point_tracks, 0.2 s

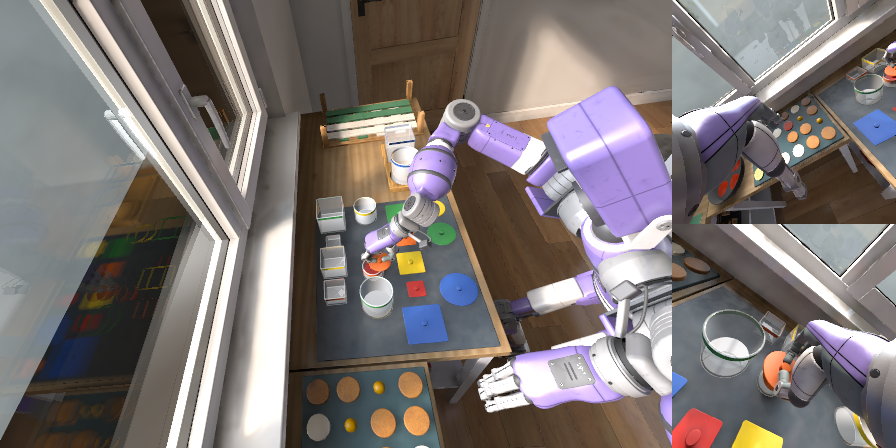R 127 109 947, 11 63 77, -99 10 5, 4, tips 18 33 106, 18 59 108, 7 45 63, -10 43 56. L 290 246 498, 13 62 77, 99 -12 -8, 96, tips 15 12 123, 21 -106 124, 4 -106 125, -13 -107 122. Base. Camera 915, -13 -62 -77
0: (378.4, 236.0, 0.854)
1: (382.6, 259.9, 0.946)
2: (374.4, 260.7, 0.947)
3: (0.018, 0.033, 0.106)
4: (0.018, 0.059, 0.108)
5: (0.007, 0.045, 0.063)
6: (-0.010, 0.043, 0.056)
10: (553.3, 360.3, 0.405)
11: (562.3, 379.7, 0.494)
12: (484.5, 386.0, 0.502)
13: (0.015, 0.012, 0.123)
14: (0.021, -0.106, 0.124)
15: (0.004, -0.106, 0.125)
16: (-0.013, -0.107, 0.122)
base: (0.000, 0.000, 0.000)

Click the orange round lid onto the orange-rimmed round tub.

0: (371.4, 235.2, 0.875)
1: (375.2, 258.8, 0.967)
2: (368.5, 259.5, 0.968)
3: (0.019, 0.038, 0.104)
4: (0.019, 0.054, 0.105)
10: (553.0, 360.2, 0.405)
11: (562.1, 379.6, 0.494)
12: (484.3, 386.0, 0.503)
